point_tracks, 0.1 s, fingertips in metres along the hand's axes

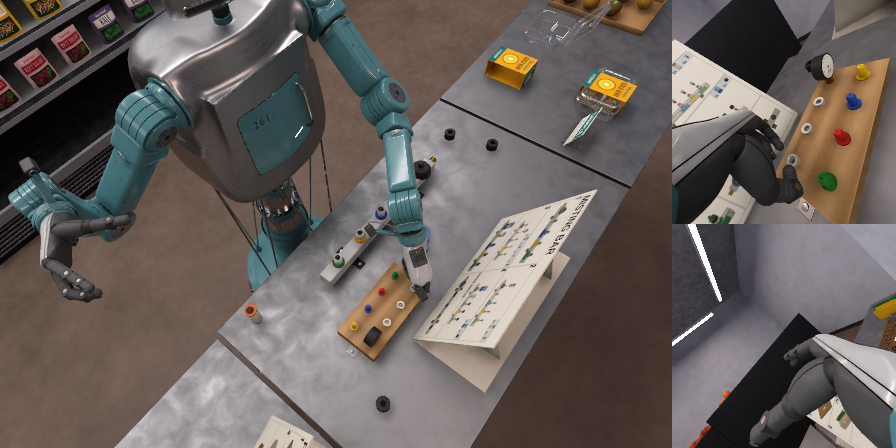R -343 44 654, 98 5 -21, -16 84 -52, 96, tips 15 -12 123, 21 106 124, 4 106 125. L 191 149 1069, 9 52 85, -34 -79 51, 15, tips 17 -26 107, 17 -68 108, 7 -43 74. Base. Camera 1049, -9 -52 -85
0: (38.3, 247.2, 0.679)
1: (121.4, 219.9, 0.684)
2: (87.9, 287.9, 0.624)
3 thumb: (0.015, -0.012, 0.123)
4 index: (0.021, 0.106, 0.124)
5 middle: (0.004, 0.106, 0.125)
10: (416.4, 262.4, 0.967)
11: (410.1, 278.0, 1.078)
12: (416.3, 290.3, 1.060)
13 thumb: (0.017, -0.026, 0.107)
14 index: (0.017, -0.068, 0.108)
15 middle: (0.007, -0.043, 0.074)
base: (0.000, 0.000, 0.000)

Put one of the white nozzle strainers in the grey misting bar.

10: (416.5, 263.6, 0.970)
11: (410.2, 279.0, 1.081)
12: (416.3, 291.3, 1.063)
13 thumb: (0.017, -0.025, 0.106)
15 middle: (0.006, -0.043, 0.074)
